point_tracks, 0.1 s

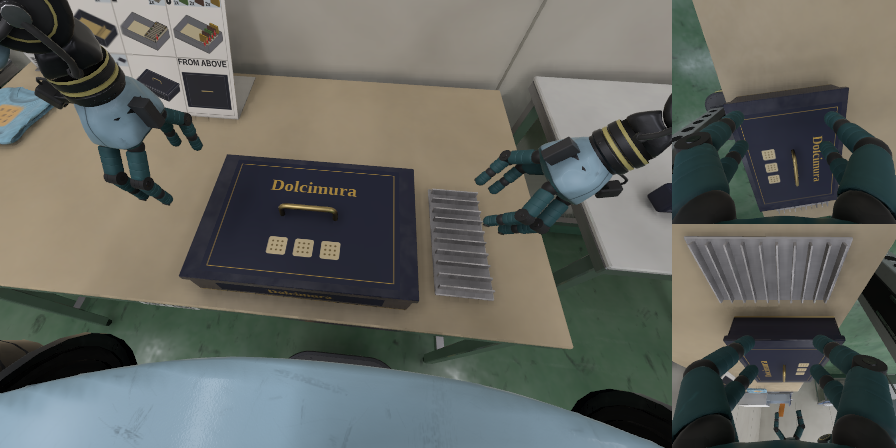R 249 -33 441, -54 37 75, -9 86 -49, 60, tips 18 -38 131, 19 38 131, -19 38 131, -19 -38 131. L -246 -85 416, 2 43 90, 23 -88 42, 83, tips 19 50 131, 19 -50 131, -19 -49 131, -19 49 131. Base. Head 6 60. Camera 537, 0 -50 -87
0: (587.8, 160.2, 0.350)
1: (489.8, 181.6, 0.460)
2: (499.4, 223.9, 0.421)
3: (0.018, -0.038, 0.131)
4: (0.019, 0.038, 0.131)
5: (-0.019, 0.038, 0.131)
6: (-0.019, -0.038, 0.131)
10: (107.0, 97.5, 0.308)
11: (183.9, 139.0, 0.437)
12: (150.5, 194.8, 0.394)
13: (0.019, 0.050, 0.131)
14: (0.019, -0.050, 0.131)
15: (-0.019, -0.049, 0.131)
16: (-0.019, 0.049, 0.131)
base: (0.000, 0.000, 0.000)
head: (0.099, 1.049)

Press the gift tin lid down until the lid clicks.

0: (587.9, 160.2, 0.350)
1: (489.8, 181.5, 0.461)
2: (499.5, 224.1, 0.421)
10: (61.6, 89.5, 0.311)
11: (151.2, 136.0, 0.441)
12: (108.1, 191.6, 0.391)
13: (0.019, 0.052, 0.131)
14: (0.019, -0.052, 0.131)
15: (-0.019, -0.052, 0.131)
16: (-0.019, 0.052, 0.131)
